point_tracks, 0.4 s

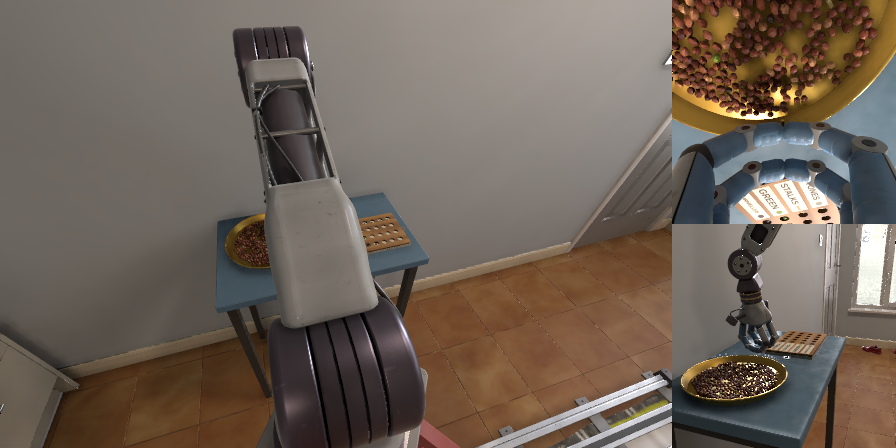R -111 13 978, 19 74 65, 7 -67 74, 0, tips 18 -7 131, 18 7 131, -18 6 131, -18 -6 131. Head -69 42. Camera 707, 0 -75 -66
0: (291.7, 198.4, 0.900)
1: (301.4, 228.8, 0.970)
2: (302.3, 224.7, 0.985)
3: (0.018, -0.007, 0.131)
4: (0.018, 0.007, 0.131)
5: (-0.018, 0.006, 0.131)
6: (-0.018, -0.006, 0.131)
head: (-1.198, 0.727)

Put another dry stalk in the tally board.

0: (321.5, 196.8, 0.907)
1: (329.5, 226.5, 0.980)
2: (329.3, 222.5, 0.994)
3: (0.018, -0.004, 0.129)
4: (0.018, 0.001, 0.127)
5: (-0.018, -0.001, 0.128)
6: (-0.018, 0.001, 0.128)
